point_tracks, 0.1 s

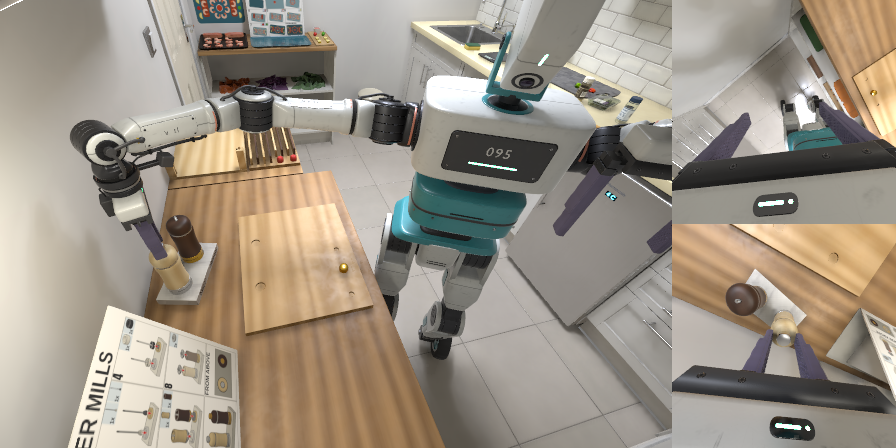R -399 49 689, -4 70 71, 53 62 -58, 41. L 426 16 481, -4 70 71, -97 -19 13, 128. Base. Camera 719, 4 -70 -71
0: (133.9, 205.0, 0.604)
1: (154.1, 236.2, 0.707)
2: (159.3, 254.2, 0.671)
10: (671.4, 169.9, 0.395)
11: (557.8, 224.3, 0.491)
12: (661.3, 242.5, 0.471)
base: (0.000, 0.000, 0.000)

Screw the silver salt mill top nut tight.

0: (134.0, 205.1, 0.604)
1: (155.0, 240.4, 0.698)
2: (158.5, 249.8, 0.680)
10: (671.4, 169.9, 0.395)
11: (557.8, 224.3, 0.490)
12: (661.3, 242.5, 0.471)
